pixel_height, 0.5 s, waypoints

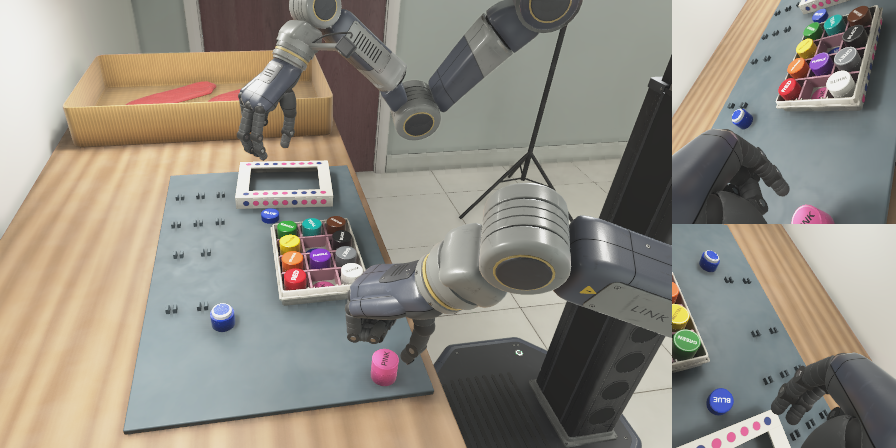R -99 398 796, 0 100 0, -71 0 -71, 39, tips 15 20 124, 24 74 125, 6 74 125, -10 41 66, -21 39 60. L 69 444 403, -1 100 0, 82 1 -58, 24, tips 15 -19 124, 15 -73 125, 7 -44 74, -9 -40 65, -21 -39 59. Base. Camera 513, 1 57 82, 100 -3 0

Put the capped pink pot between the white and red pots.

R271145115500500500499t500500500i500499500m500499500l500500500 L385350054499500499501t500500500i500501500m500500499r500500500l500500500 B500500500
